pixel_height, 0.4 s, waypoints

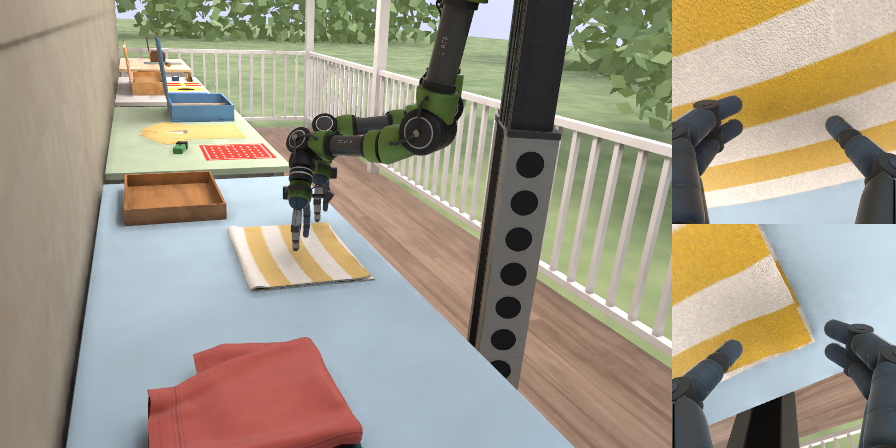R -26 541 1615, 0 100 0, 10 0 99, 73, tips 0 -46 146, 12 43 146, -12 44 147. L -73 542 1395, 0 100 0, -10 0 -100, 73, tips 0 46 146, 12 -44 147, -12 -44 147. Base. Camera 598, 1 34 94, 100 -4 0

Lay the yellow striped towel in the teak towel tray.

R324215060500483500477t500512500i500489500m500488500 L282235060500484500475t500483499i500515499m500515499 B500500500
